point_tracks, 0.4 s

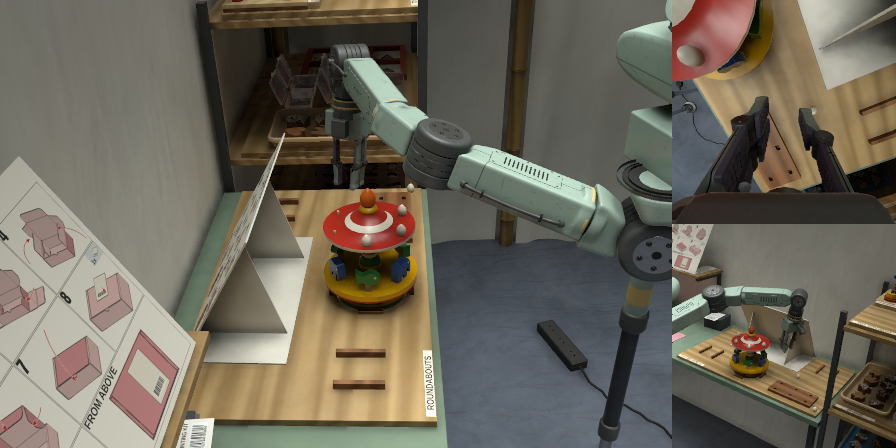R 25 -99 1549, -1 92 39, -88 -20 44, 32. Base. Camera 916, -6 -85 -53
0: (347.5, 121.7, 1.502)
1: (357.4, 178.6, 1.538)
2: (335.8, 174.5, 1.560)
base: (0.000, 0.000, 0.000)

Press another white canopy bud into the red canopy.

0: (339.3, 147.7, 1.583)
1: (346.1, 201.7, 1.618)
2: (327.4, 195.8, 1.646)
